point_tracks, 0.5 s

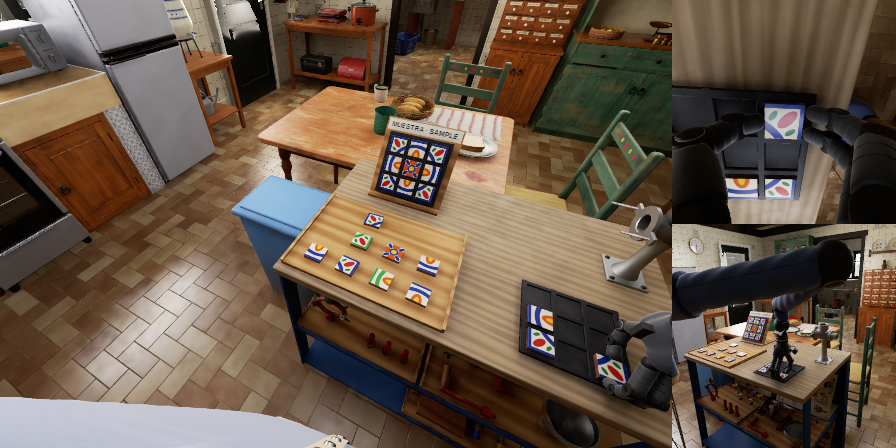R 576 300 572, 0 72 69, -46 62 -64, 50, tips 0 -36 166, 15 36 169, -15 36 169. Base. Camera 646, -1 -71 -71
0: (662.6, 344.5, 0.489)
1: (611.8, 353.2, 0.595)
2: (618.3, 385.5, 0.550)
3: (0.000, -0.036, 0.166)
4: (0.015, 0.036, 0.169)
5: (-0.015, 0.036, 0.169)
base: (0.000, 0.000, 0.000)

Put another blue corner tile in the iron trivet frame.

0: (666.6, 339.2, 0.480)
1: (613.9, 346.8, 0.590)
2: (621.7, 384.4, 0.538)
3: (0.000, -0.041, 0.167)
4: (0.015, 0.043, 0.173)
5: (-0.015, 0.043, 0.173)
